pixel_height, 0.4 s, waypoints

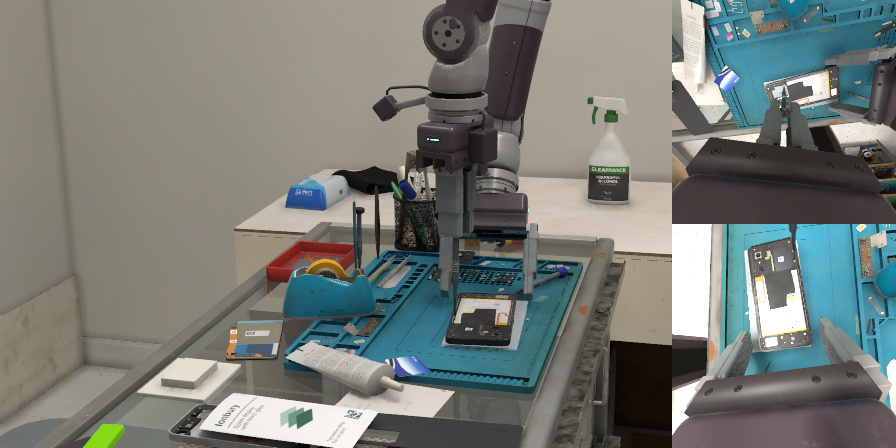R 177 460 1357, -12 80 -59, -98 0 20, 94. L 128 348 1260, -1 100 0, 61 1 79, 14. Base. Camera 486, -1 26 96, 100 3 0

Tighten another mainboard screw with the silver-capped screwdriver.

R486286027500500500474 L455222139500500500486 B500500500
